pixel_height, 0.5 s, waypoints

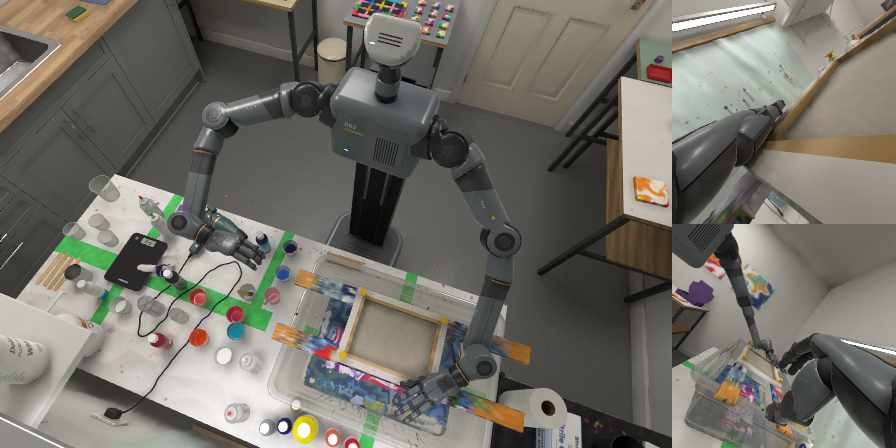R -239 998 401, 58 77 -27, 70 -63 -32, 55, tips 17 11 124, 27 82 125, 6 83 125, -16 82 121. L 252 1176 35, -40 88 -24, 77 47 43, 28, tips 58 -103 74, 33 -143 97, 6 -153 101, -22 -144 97. Base. Camera 1365, 1 89 46, 100 -1 0

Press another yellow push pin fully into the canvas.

R252257366500500500500t500499500i500500500m500500500 L413391235500489501499t501500500i500500500r500500499 B500500501
